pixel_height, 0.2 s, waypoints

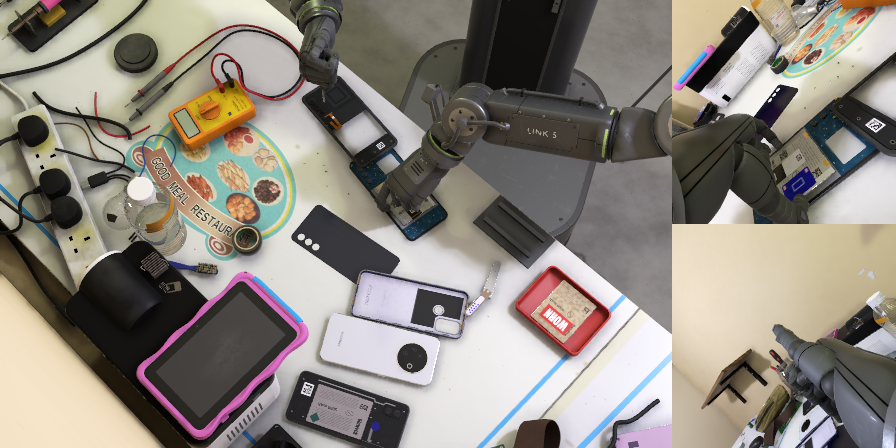R -15 1154 706, 71 -11 -70, -71 -15 -69, 0, tips 59 78 67, 19 36 49, 5 34 43, -10 34 39, -23 30 41. L 64 1368 624, 0 100 0, 82 0 58, 39, tips 13 -4 98, 13 -74 99, 5 -38 53, -8 -36 48, -19 -35 43. Base. Camera 1380, -3 92 39, 100 3 0

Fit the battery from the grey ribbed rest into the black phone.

R350076227t495503500i499501498m500502501r500501500l500501499 L404193019500500500501t500500500i500499500m500501505r500501504l500501503 B500500500
